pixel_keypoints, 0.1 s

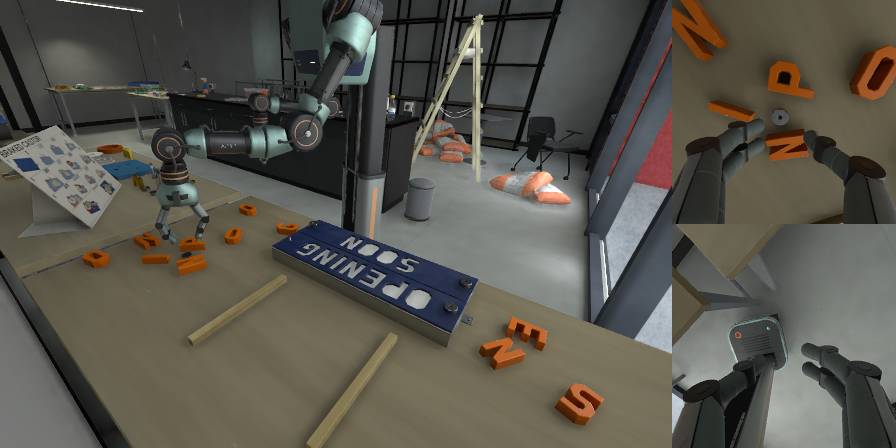R -317 -282 1324, -3 89 46, -26 -45 85, 38, tips 0 -28 145, 12 27 146, -12 27 146. L -394 29 793, -6 89 44, 94 -10 34, 42, tips 0 30 146, 12 -29 147, -12 -28 147. Base. Camera 479, 3 -89 -46

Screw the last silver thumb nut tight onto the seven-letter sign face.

R425361500428405500427400500t500500500i500500500m500500500 L342457510363517512335522506t500500500i500500500m500500500 B500500500
